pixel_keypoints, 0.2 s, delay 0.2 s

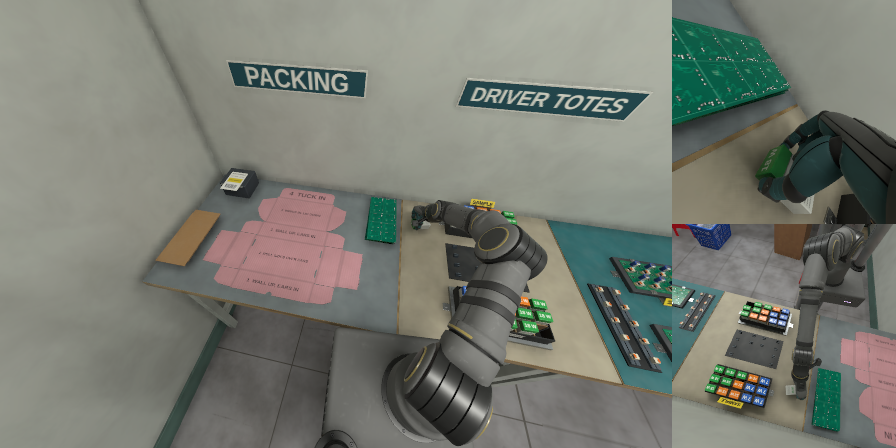R 321 -4 943, 1 62 78, -9 -78 62, 23, tips 13 14 104, 13 62 105, 6 37 61. Base. Camera 752, 0 -62 -78

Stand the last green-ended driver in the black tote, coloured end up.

R594441419585482431583473424t500503500i500497500m500500499 B500500500
